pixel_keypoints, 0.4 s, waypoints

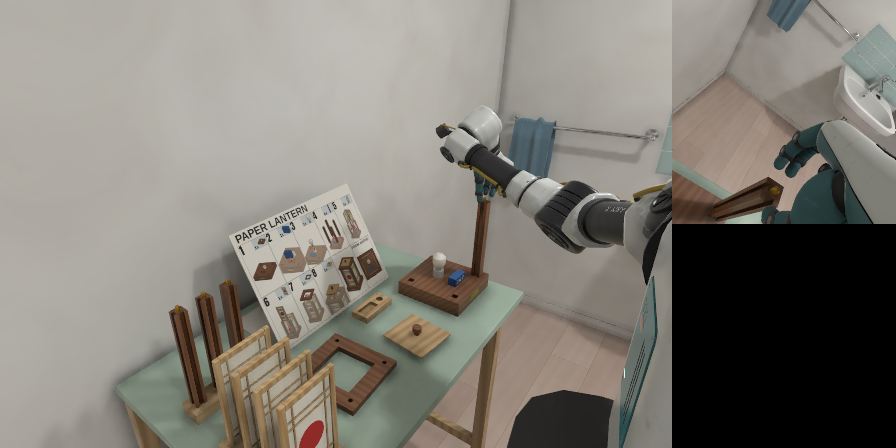R 379 -77 1147, 4 90 43, 64 -35 68, 37, tips 15 20 124, 24 73 125, 6 73 125, -10 41 66, -21 40 59. Base. Camera 714, -4 -90 -43

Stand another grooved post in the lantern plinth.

R606378424601458425604447430t500500500i500500500m500500500r500500500l500500499 B500500500
